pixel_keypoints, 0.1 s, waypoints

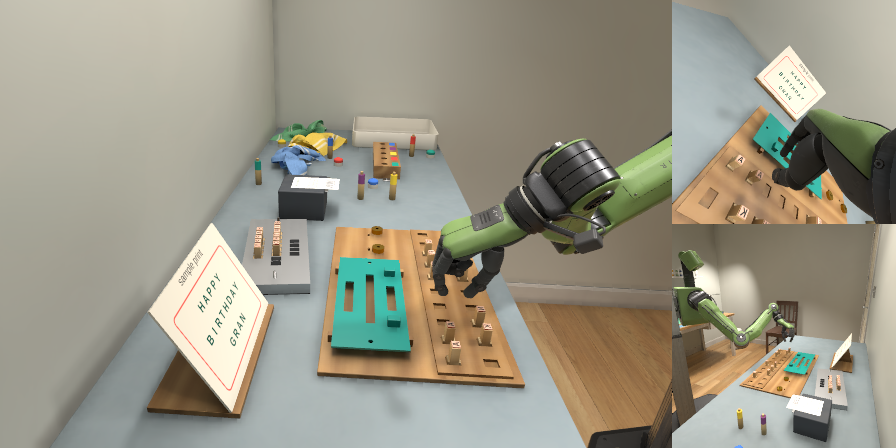R 173 93 681, -7 78 62, -100 -9 1, 10, tips 15 29 124, 15 65 125, 7 43 74, -10 40 66. Base. Camera 482, 3 -91 -42

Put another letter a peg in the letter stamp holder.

R634545545627635541602632541t500498500i499501500m500500500r500500499 B500500500
